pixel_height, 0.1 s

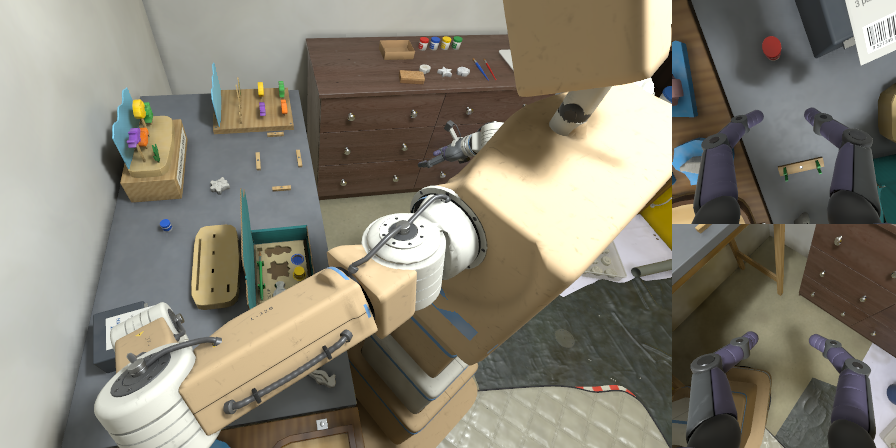R 348 798 870, -45 77 46, 72 0 70, 60, tips 0 -39 146, 0 38 147. L -284 838 217, -23 97 4, 3 -4 100, 48, tips 0 32 146, 0 -32 147. Base. Camera 926, 5 80 60, 100 -7 0

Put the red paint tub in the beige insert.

R429158127500500500501t500500500i500500500 L147377087498511505499t500500500i500500500 B500500500
